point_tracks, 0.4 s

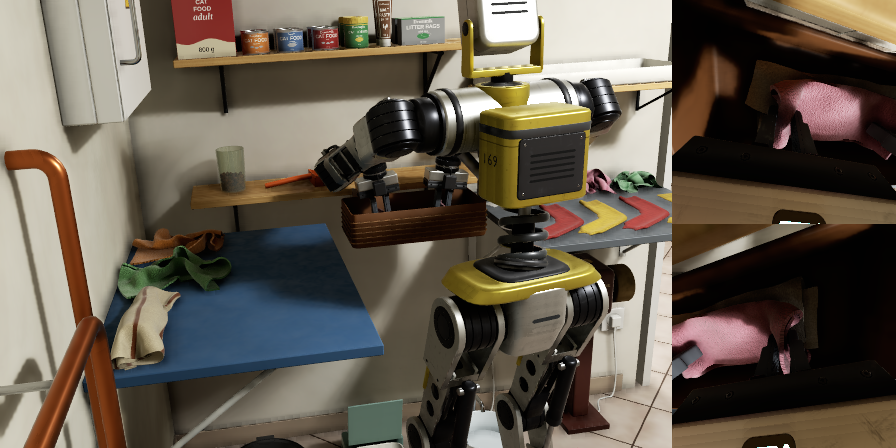R 290 -32 1879, -9 95 29, 98 4 17, 15. L 128 -17 1859, 19 93 33, 97 -23 9, 20. Base. Camera 588, -5 -95 -31
0: (445.9, 169.0, 1.844)
1: (433.8, 211.0, 1.876)
2: (445.9, 211.6, 1.882)
10: (374.3, 175.3, 1.820)
11: (388.8, 215.2, 1.861)
12: (374.6, 218.5, 1.857)
base: (0.000, 0.000, 0.000)

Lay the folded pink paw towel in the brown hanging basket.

0: (446.4, 168.0, 1.844)
1: (432.1, 210.3, 1.876)
2: (451.6, 210.5, 1.884)
10: (373.6, 174.3, 1.818)
11: (389.5, 214.2, 1.860)
12: (369.5, 218.3, 1.855)
